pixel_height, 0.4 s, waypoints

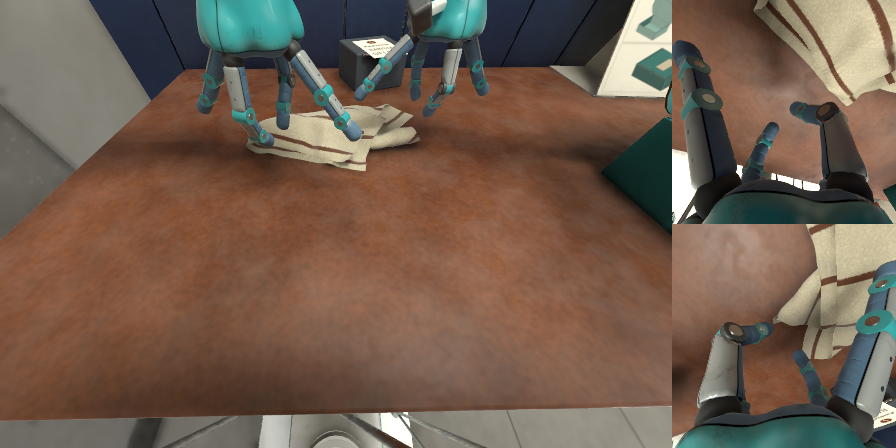R 129 149 351, 0 100 1, -14 -1 99, 36, tips 0 -25 123, 96 0 108, 0 24 123, -92 0 112. L -71 136 247, 0 100 -1, 33 1 94, 22, tips 0 18 123, 93 0 111, 0 -18 124, -95 0 110. Base. Head 0 52. Camera 220, 0 79 61, 100 0 0

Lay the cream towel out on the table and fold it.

R421103068500508500501t500500500i500500500m500500500r496500496 L271128084500499500501t500500500i503500497m500500500r498500498 B500500500
